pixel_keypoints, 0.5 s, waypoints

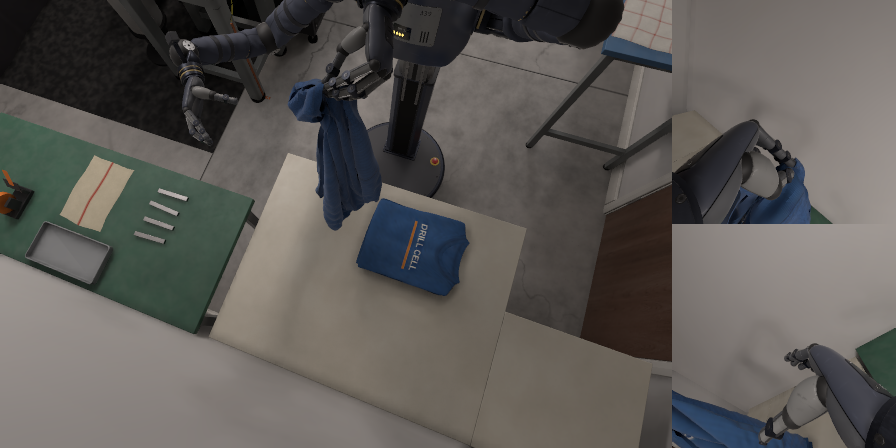R -290 -262 951, 85 52 -11, -53 83 -18, 96, tips 15 -12 123, 21 106 124, 4 106 125, -13 107 122, -28 104 102. L -8 -220 615, -76 52 39, -44 -85 28, 0, tips 13 -33 122, 21 -46 124, 9 -49 127, -13 -48 122, -27 -49 109. Base. Camera 2196, -8 -26 -96

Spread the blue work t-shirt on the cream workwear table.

R345307500t500500500i500500500m500500500r500500500l500500500 L544198515492292496501303497t506472487i497518491m496512493r500501500l500499500 B500500500
